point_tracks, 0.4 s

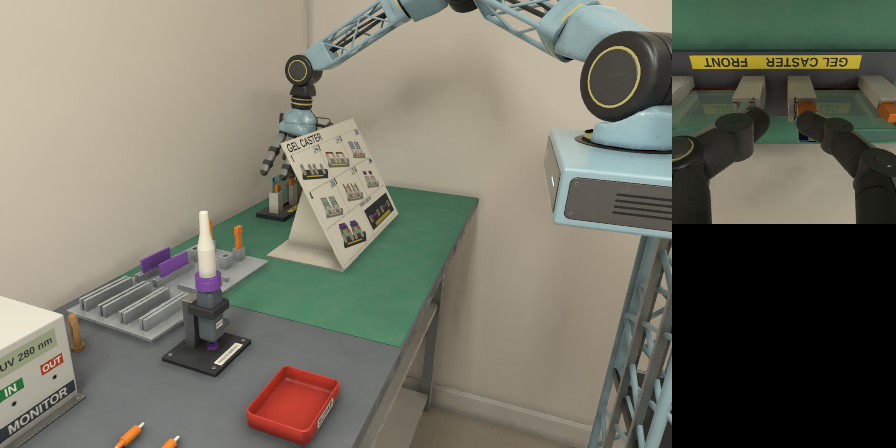R -115 -161 1456, -10 92 37, -43 29 -85, 21, tips 0 -24 176, 30 124 157, 0 20 178, -30 124 157. Base. Camera 468, 3 -94 -34
0: (298.7, 126.8, 1.412)
1: (299.1, 166.4, 1.474)
2: (292.0, 169.2, 1.438)
3: (0.000, -0.024, 0.176)
4: (0.030, 0.124, 0.157)
5: (0.000, 0.020, 0.178)
6: (-0.030, 0.124, 0.157)
base: (0.000, 0.000, 0.000)

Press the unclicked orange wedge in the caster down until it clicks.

0: (289.8, 116.2, 1.355)
1: (291.8, 157.4, 1.420)
2: (282.9, 160.9, 1.380)
4: (0.030, 0.124, 0.158)
5: (0.000, 0.026, 0.180)
6: (-0.030, 0.124, 0.158)
